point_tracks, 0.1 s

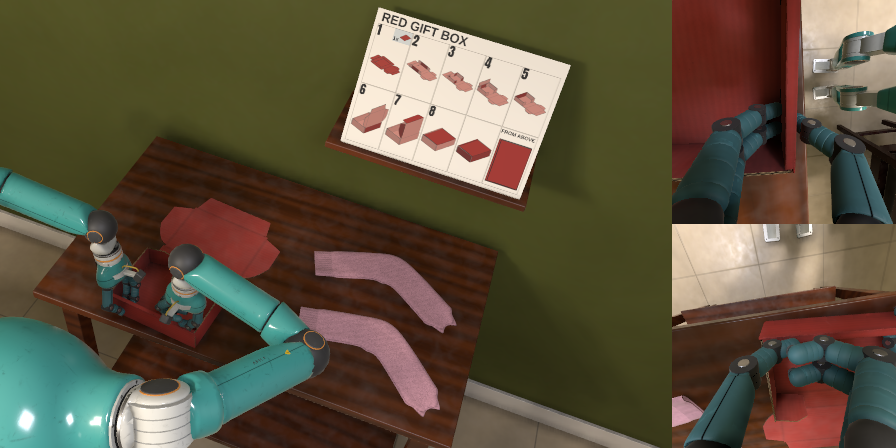R -335 225 1605, -16 64 75, -90 -41 15, 0, tips 0 9 139, 12 11 108, -12 12 108. L -489 189 1663, 4 78 62, -42 58 -70, 6, tips 0 14 144, 12 -9 147, -12 -8 146. Base. Camera 1455, 13 -66 -74
0: (185.2, 293.3, 1.515)
1: (188.7, 325.7, 1.604)
2: (180.9, 321.8, 1.607)
3: (0.000, 0.009, 0.139)
4: (0.012, 0.011, 0.108)
5: (-0.012, 0.012, 0.108)
10: (111.5, 266.3, 1.588)
11: (120.0, 308.6, 1.654)
12: (127.0, 301.3, 1.672)
13: (0.000, 0.014, 0.144)
14: (0.012, -0.009, 0.147)
15: (-0.012, -0.008, 0.146)
base: (0.000, 0.000, 0.000)

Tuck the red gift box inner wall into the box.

0: (184.3, 296.9, 1.527)
1: (188.1, 329.6, 1.614)
2: (180.0, 325.6, 1.617)
3: (0.000, -0.007, 0.149)
4: (0.012, 0.012, 0.108)
10: (111.6, 265.9, 1.589)
11: (120.9, 307.4, 1.656)
12: (126.3, 301.7, 1.670)
13: (0.000, 0.009, 0.142)
14: (0.012, -0.001, 0.144)
15: (-0.012, -0.003, 0.144)
